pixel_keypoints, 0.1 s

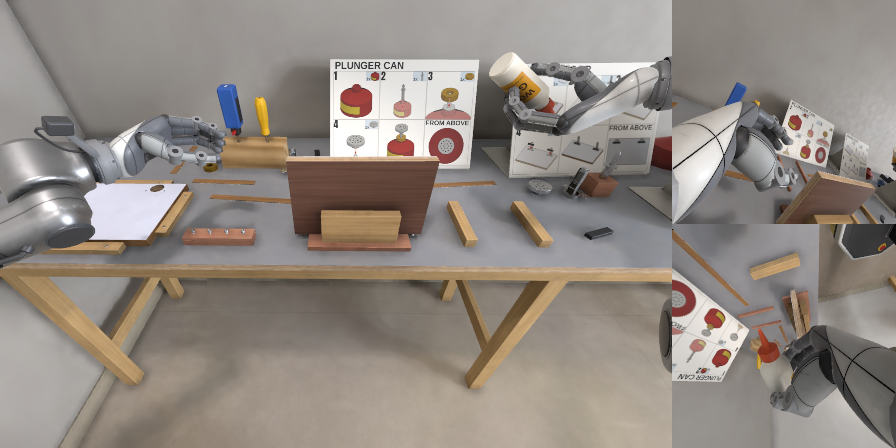R 315 -227 486, -63 -64 44, -53 77 36, 37, tips 14 25 134, 25 77 135, 6 78 135, -11 72 131. L -212 -135 511, 94 12 32, 11 78 -62, 38, tips 14 -24 134, 25 -78 135, 6 -78 135, -11 -78 131. Base. Camera 454, 0 -76 -65

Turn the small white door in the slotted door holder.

R761347500697276505678312494t501528492i498482496m500490497r500500500 L314349493386405498394377505t500500500i500500500m500500501r500500500 B500500500
